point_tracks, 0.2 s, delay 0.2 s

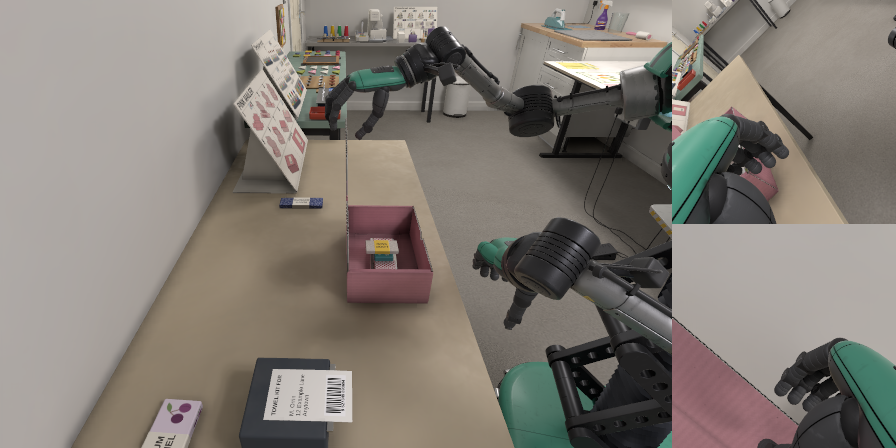R 23 -186 757, -42 76 50, -90 -28 -33, 40, tips 15 20 124, 21 74 126, 4 75 125, -13 75 122, -27 77 109. L 257 109 592, 3 74 68, -18 67 -72, 72, tips 15 -3 124, 21 -90 125, 4 -90 125, -13 -91 122, -28 -92 108. Base. Camera 560, 0 -84 -55
0: (375.8, 66.6, 0.697)
1: (360.4, 131.9, 0.767)
2: (332.6, 120.8, 0.747)
3: (0.015, 0.020, 0.124)
4: (0.021, 0.074, 0.126)
5: (0.004, 0.075, 0.125)
6: (-0.013, 0.075, 0.122)
7: (-0.027, 0.077, 0.109)
10: (529.6, 238.6, 0.511)
11: (509.8, 321.1, 0.559)
12: (501.7, 272.0, 0.625)
13: (0.015, -0.003, 0.124)
14: (0.021, -0.090, 0.125)
15: (0.004, -0.090, 0.125)
16: (-0.013, -0.091, 0.122)
17: (-0.028, -0.092, 0.108)
base: (0.000, 0.000, 0.000)

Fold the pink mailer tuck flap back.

0: (374.2, 72.5, 0.702)
1: (359.9, 136.9, 0.772)
2: (332.1, 126.4, 0.753)
4: (0.021, 0.075, 0.126)
5: (0.003, 0.074, 0.126)
10: (529.9, 238.6, 0.510)
11: (510.0, 321.2, 0.558)
12: (501.9, 271.9, 0.625)
14: (0.021, -0.089, 0.125)
17: (-0.028, -0.093, 0.108)
